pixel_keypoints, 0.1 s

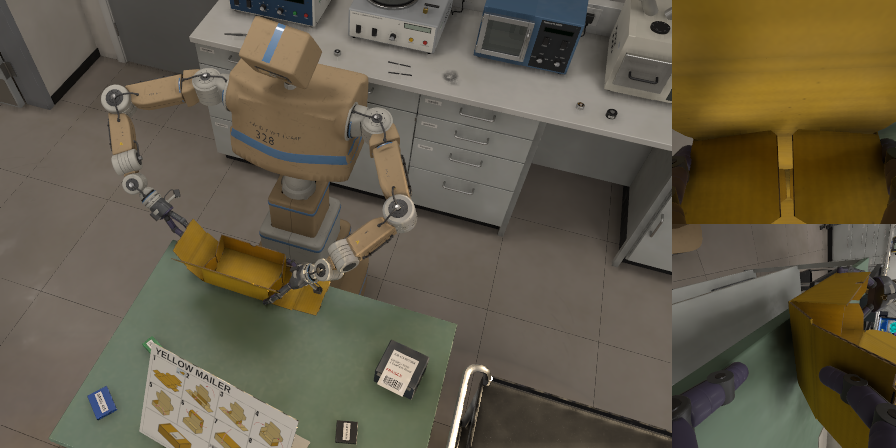R -477 36 1968, 69 70 15, 44 -25 -86, 57, tips 0 -37 146, 0 37 147. L -189 179 1913, -72 20 67, -33 75 -58, 126, tips 0 80 142, 0 -77 144. Base. Camera 2506, 1 -61 -79

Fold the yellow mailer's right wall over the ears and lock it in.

R330484495357527493362514489t500500500i500502500 L465575500432609502447558499t500470508i500547507 B500500500
